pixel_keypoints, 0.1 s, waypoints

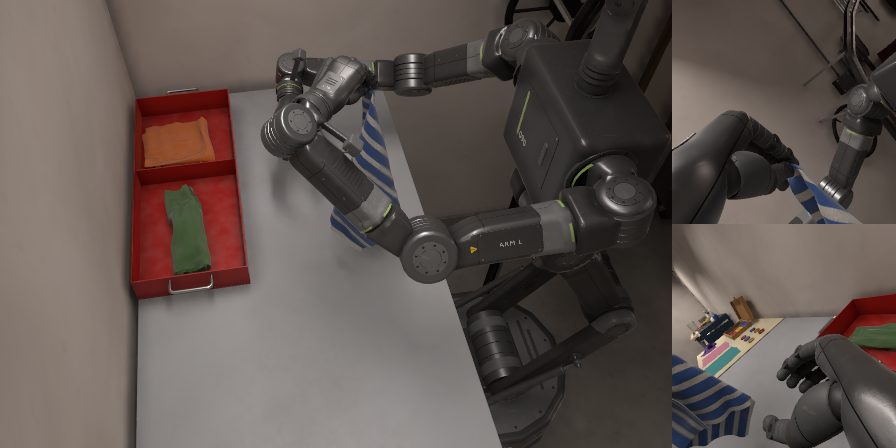R -72 -177 1464, 59 78 -22, -76 45 -47, 39, tips 15 20 124, 21 75 125, 4 74 125, -13 75 122, -27 77 109. L 55 -245 1166, 40 -6 92, -38 90 22, 0, tips 16 -51 123, 23 -56 127, 5 -40 120, -12 -47 121, -28 -49 109. Base. Camera 1234, 0 -62 -79

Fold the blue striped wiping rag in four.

R436324500475376499457389501t500499500i500500500m500500500r500500500 L502282500526304500530289500t506465477i496527487m499501499r500500500l500499500 B500500500
